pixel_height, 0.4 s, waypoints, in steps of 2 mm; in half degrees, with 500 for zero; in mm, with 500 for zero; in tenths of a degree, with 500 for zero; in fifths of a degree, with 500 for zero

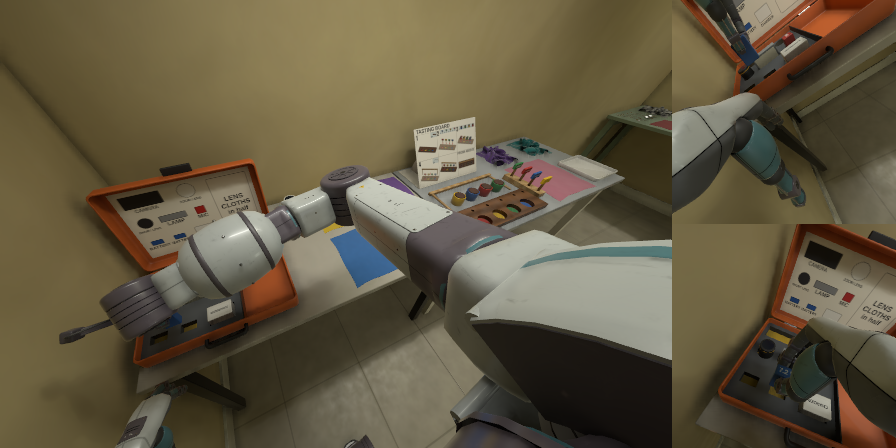R -448 581 245, -21 97 -10, -43 0 90, 17, tips 21 38 153, 29 75 154, 5 76 154. L -380 719 40, -1 100 0, 43 0 -90, 119, tips 21 14 152, 30 -130 154, 6 -130 154. Base. Head -32 45. Camera 1523, 0 71 71, 100 0 0

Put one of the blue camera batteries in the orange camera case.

R144326456500502501485t501513497i500492497m500495498 L176423402500500500500m500500500
